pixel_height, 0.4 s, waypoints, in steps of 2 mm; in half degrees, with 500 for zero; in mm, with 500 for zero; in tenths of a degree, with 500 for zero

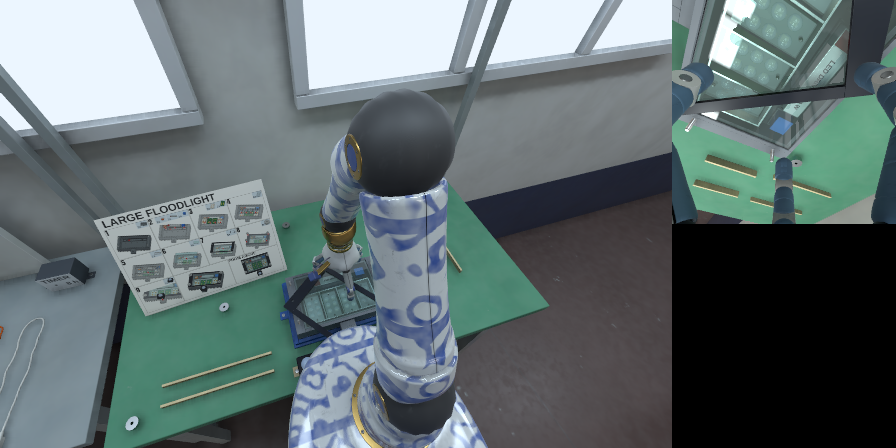R 17 683 390, 5 100 3, -30 -1 95, 117, tips 0 -67 147, 58 34 147, -57 33 147. Base. Camera 1605, 0 77 64, 100 0 0

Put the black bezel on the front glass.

R341273462500500500503t500499500i501501499m498501499 B433509501
